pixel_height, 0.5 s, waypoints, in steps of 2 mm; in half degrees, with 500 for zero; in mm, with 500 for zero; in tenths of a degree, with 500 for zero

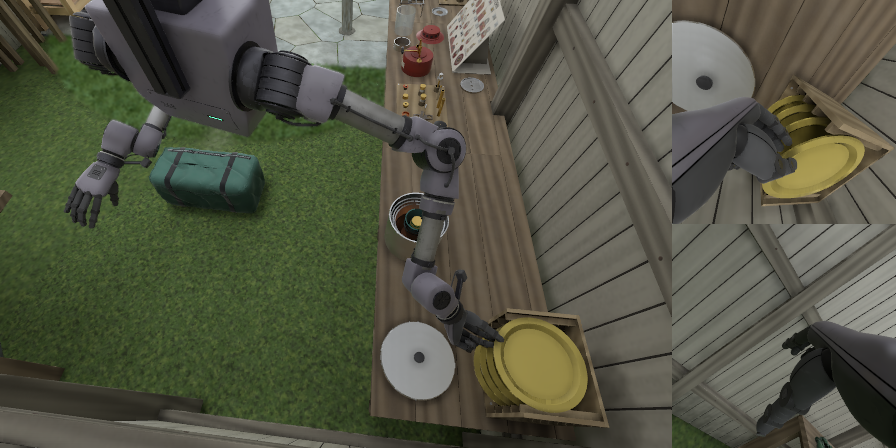R -679 773 502, -36 83 -42, -5 -47 -88, 96, tips 15 -12 123, 26 106 124, 5 106 125, -16 106 122, -40 102 103. L 373 835 164, 88 11 -47, 10 -99 -4, 18, tips 15 -30 124, 22 -63 125, 5 -63 125, -11 -40 66, -27 -38 60. Base. Camera 1867, -1 86 51, 100 2 0

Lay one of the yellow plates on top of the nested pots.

R101211547501501500500t500500500i500500500m500500500r500500500l500500500 L496340516501501499498t500498500i500502500m500501500r500500500l500500500 B500500500
